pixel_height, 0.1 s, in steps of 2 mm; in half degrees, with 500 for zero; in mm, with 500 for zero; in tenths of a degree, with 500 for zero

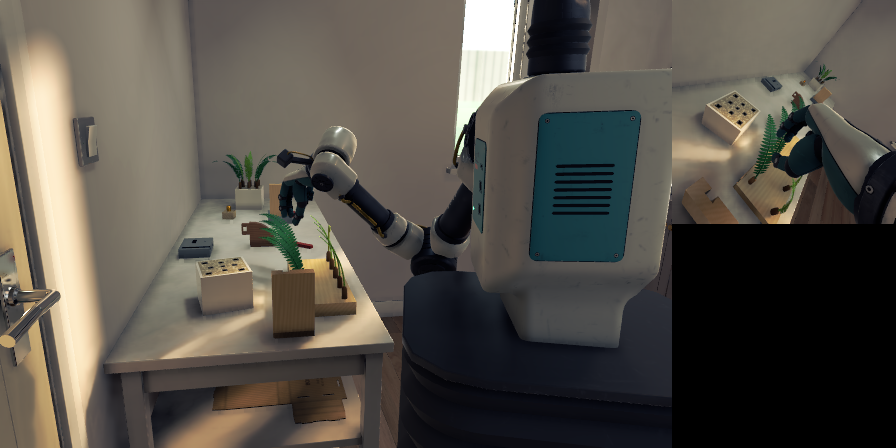R -99 255 1025, -17 97 16, -52 -23 82, 25, tips 15 27 124, 23 67 125, 6 67 125, -10 40 66, -22 39 60. Base. Camera 1269, 0 26 97, 100 -1 0

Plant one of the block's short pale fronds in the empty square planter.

R291215507500500500501t500500500i500500500m500500500r500500500l500500500 B474478513
